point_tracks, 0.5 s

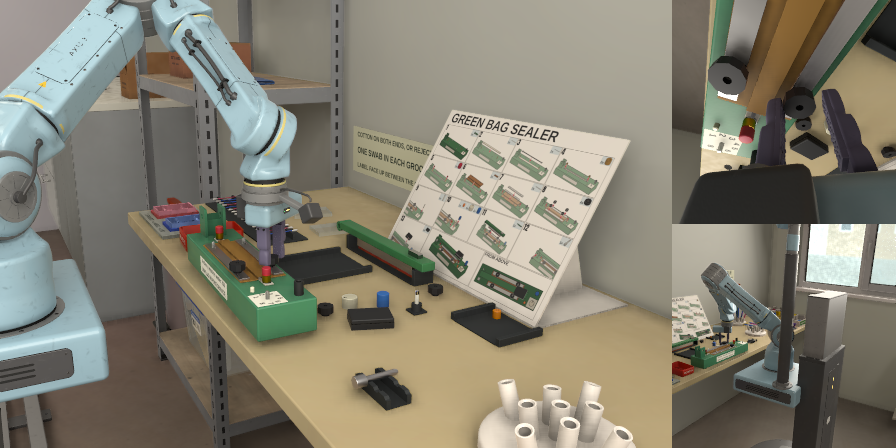R -106 49 1032, 0 96 28, 45 -25 86, 29. Base. Camera 417, 0 -96 -28
0: (263.8, 178.7, 0.998)
1: (257.0, 259.9, 1.010)
2: (274.3, 250.5, 1.053)
base: (0.000, 0.000, 0.000)

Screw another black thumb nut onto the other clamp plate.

0: (268.2, 178.4, 0.997)
1: (269.8, 260.4, 1.006)
2: (270.2, 250.0, 1.053)
